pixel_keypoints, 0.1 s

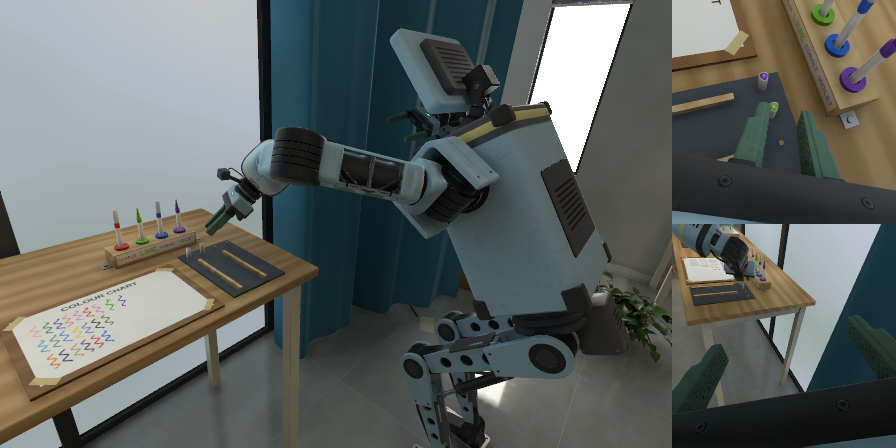R 212 -320 1208, -93 30 -23, -38 -69 62, 110. L -330 10 951, -71 70 2, -37 -40 84, 26. Base. Camera 472, 6 -92 -40

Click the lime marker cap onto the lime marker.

L409466508376510503379520504 B500500500
